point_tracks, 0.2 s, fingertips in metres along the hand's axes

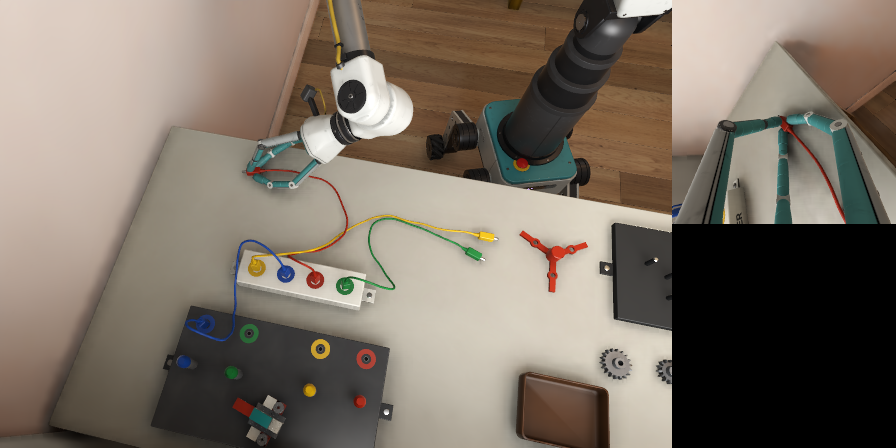R -155 -106 869, -80 27 54, 60 27 75, 11, tips 0 -10 200, 12 4 199, -11 5 199. Base. Camera 1556, -1 -38 -93
0: (302.2, 146.5, 0.804)
1: (249.6, 165.8, 0.857)
2: (261.1, 171.5, 0.880)
3 thumb: (0.000, -0.010, 0.200)
4 index: (0.012, 0.004, 0.199)
5 middle: (-0.011, 0.005, 0.199)
base: (0.000, 0.000, 0.000)

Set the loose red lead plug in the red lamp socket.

0: (301.7, 146.9, 0.806)
1: (251.5, 167.3, 0.863)
2: (259.0, 171.0, 0.878)
3 thumb: (0.000, -0.001, 0.196)
4 index: (-0.001, -0.001, 0.194)
5 middle: (0.000, 0.000, 0.195)
